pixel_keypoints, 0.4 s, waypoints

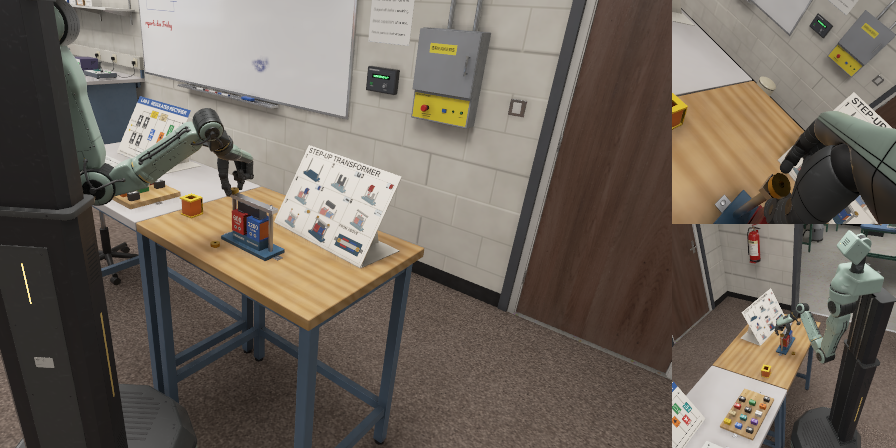R -321 -115 1485, -5 89 44, 44 -38 82, 22, tips 20 28 149, 20 85 150, 8 52 90, -14 48 79. Base. Camera 1569, 7 -91 -40

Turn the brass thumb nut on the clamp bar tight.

R396390500395447503401442497t500505500i501496500m500500499r500500500
